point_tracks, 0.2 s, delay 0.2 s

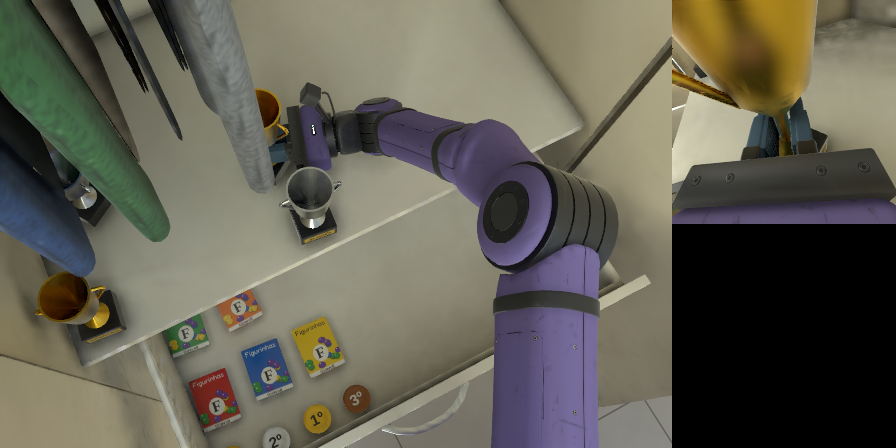R -117 -119 1015, -98 17 3, -15 -93 33, 15. Camera 1791, 0 -33 -94
0: (335.9, 133.1, 1.011)
1: (261.2, 156.8, 1.009)
2: (258.7, 136.8, 1.020)

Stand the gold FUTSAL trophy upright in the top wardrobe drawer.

0: (335.9, 131.4, 1.006)
1: (260.4, 150.9, 1.007)
2: (258.9, 139.4, 1.013)
